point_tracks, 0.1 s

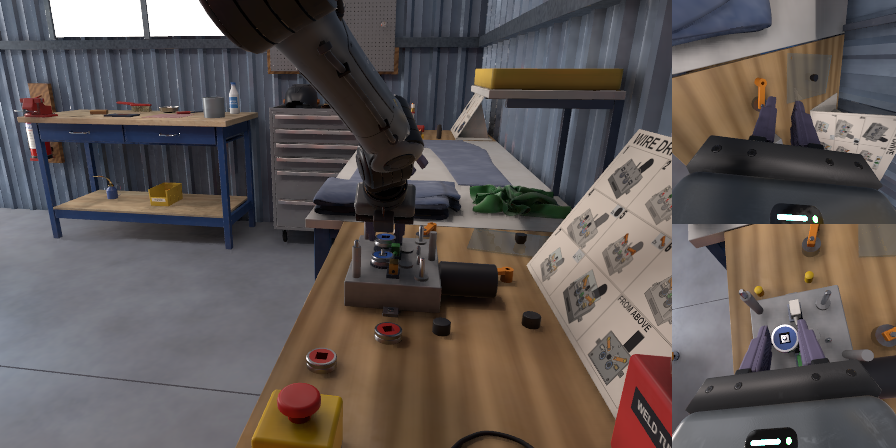R 91 16 853, 10 51 85, 99 6 -15, 38. L 179 -130 1044, 61 78 15, 67 -40 -62, 24. Base. Camera 359, 0 -95 -31
0: (384.2, 194.1, 0.751)
1: (369.1, 230.6, 0.857)
2: (401.0, 232.5, 0.849)
10: (383.3, 120.9, 1.026)
11: (423.1, 159.9, 1.031)
12: (407.7, 169.4, 1.058)
base: (0.000, 0.000, 0.000)

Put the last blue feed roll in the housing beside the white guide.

0: (384.1, 197.8, 0.753)
1: (379.3, 234.4, 0.856)
2: (390.4, 235.0, 0.853)
